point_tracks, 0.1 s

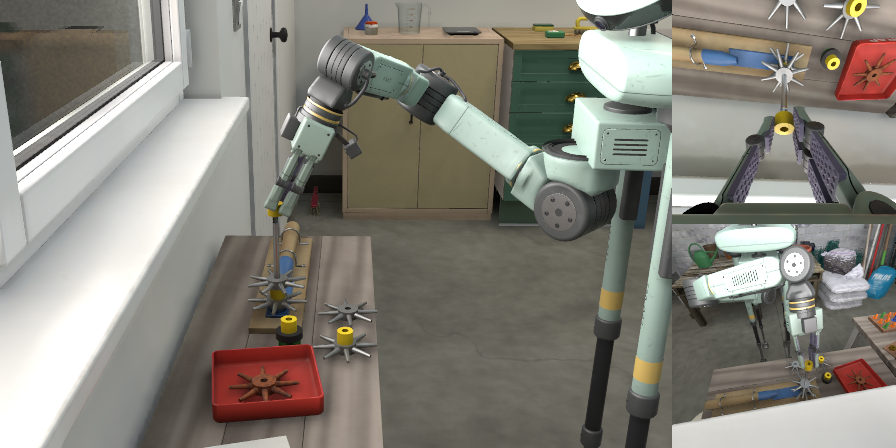R -91 -41 1341, -44 86 27, 10 35 -93, 23. Base. Camera 644, 0 -94 -35
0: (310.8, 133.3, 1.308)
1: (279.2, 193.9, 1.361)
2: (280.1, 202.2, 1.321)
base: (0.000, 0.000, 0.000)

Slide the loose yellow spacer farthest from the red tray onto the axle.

0: (310.4, 136.1, 1.311)
1: (279.0, 197.1, 1.361)
2: (279.8, 204.4, 1.327)
